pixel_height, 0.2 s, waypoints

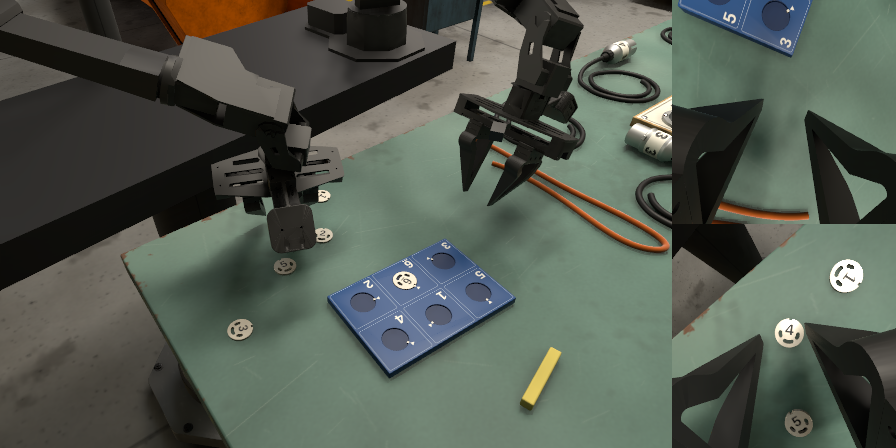R -83 419 512, -10 92 39, 97 1 23, 38. L 183 389 509, -28 93 -23, -63 0 78, 38. Camera 444, -1 66 75, 100 2 0

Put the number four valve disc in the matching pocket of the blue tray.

R282213015500500500501 L481189055500501500499
